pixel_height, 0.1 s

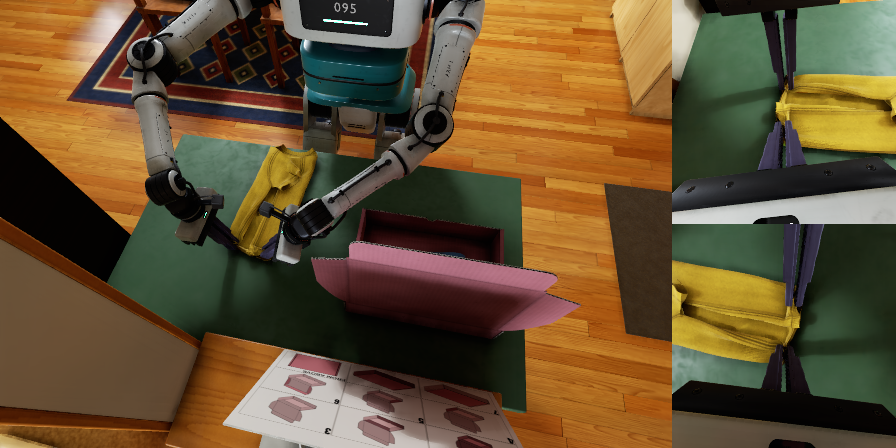R -314 885 444, 25 97 -1, -25 5 -97, 7. L -218 883 415, -56 83 10, 12 -4 99, 6. Base. Camera 903, -4 87 49, 100 5 0

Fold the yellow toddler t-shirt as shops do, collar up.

R231242014499500500501 L267251018499500499501 B500500500
